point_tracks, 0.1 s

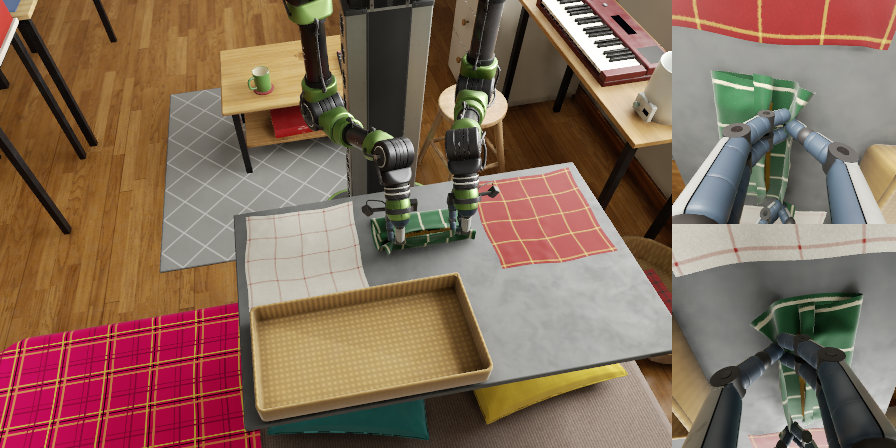R 152 31 1332, 5 61 79, -14 -78 61, 0, tips 0 -9 146, 12 1 147, -12 1 147. L 313 6 1342, 5 60 80, 14 79 -60, 0, tips 0 10 146, 12 -2 147, -12 -2 147. Base. Camera 1115, -5 -63 -78
0: (396.9, 205.5, 1.237)
1: (395.7, 238.5, 1.326)
2: (394.0, 232.2, 1.339)
3: (0.000, -0.009, 0.146)
4: (0.012, 0.001, 0.147)
5: (-0.012, 0.001, 0.147)
10: (464.3, 195.2, 1.246)
11: (458.4, 228.4, 1.336)
12: (456.2, 222.3, 1.348)
13: (0.000, 0.010, 0.146)
14: (0.012, -0.002, 0.147)
15: (-0.012, -0.002, 0.147)
base: (0.000, 0.000, 0.000)

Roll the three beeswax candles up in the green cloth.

0: (396.4, 204.1, 1.240)
1: (395.1, 237.2, 1.329)
2: (393.5, 230.9, 1.341)
3: (0.000, 0.008, 0.137)
4: (0.012, -0.013, 0.140)
5: (-0.012, -0.013, 0.140)
10: (463.8, 193.9, 1.249)
11: (458.1, 227.1, 1.339)
12: (455.9, 220.9, 1.351)
13: (0.000, -0.009, 0.136)
14: (0.012, 0.013, 0.140)
15: (-0.012, 0.013, 0.140)
